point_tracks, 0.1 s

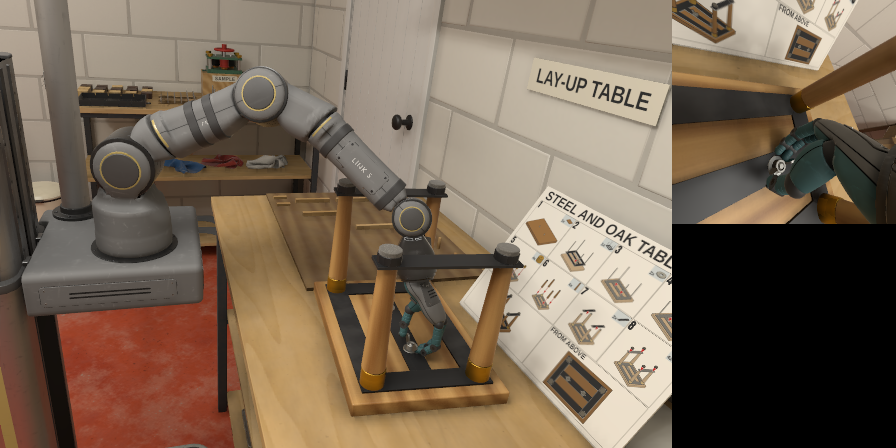R 135 200 885, -35 80 49, 63 58 -51, 26, tips 9 19 104, 20 58 105, 6 59 105. Base. Camera 571, 9 -91 -40
0: (443.9, 287.0, 0.826)
1: (403.3, 329.0, 0.897)
2: (422.3, 347.6, 0.873)
3: (0.009, 0.019, 0.104)
4: (0.020, 0.058, 0.105)
5: (0.006, 0.059, 0.105)
base: (0.000, 0.000, 0.000)

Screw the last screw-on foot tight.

0: (444.7, 279.8, 0.833)
1: (401.0, 325.8, 0.891)
2: (424.6, 342.4, 0.875)
3: (0.016, 0.018, 0.104)
4: (0.020, 0.060, 0.105)
5: (0.005, 0.060, 0.105)
